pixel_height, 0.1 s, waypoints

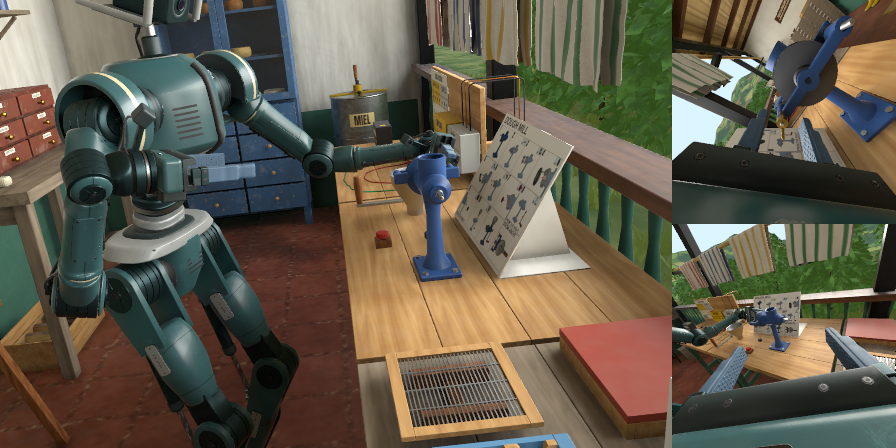R -185 203 913, 84 14 52, 53 -1 -85, 110. L 218 362 1363, 3 1 -100, -29 96 0, 45. Base. Camera 560, -4 33 94, 99 11 0

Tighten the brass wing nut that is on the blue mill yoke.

R230165356500500501500 L446165199498499556500 B500500500
